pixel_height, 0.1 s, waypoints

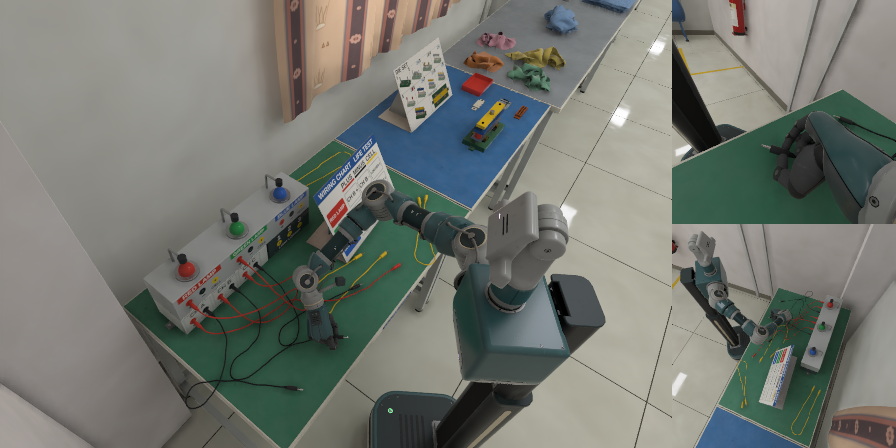R 61 1225 590, 45 89 -1, -1 -1 -100, 1, tips 18 35 106, 19 56 107, 7 45 63, -10 42 56, -22 41 51. Base. Camera 1249, 4 76 65, 100 -5 0

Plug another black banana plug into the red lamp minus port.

R329337038512465521499t500503498i501496498m500499501r499501499l500501499 B500500500
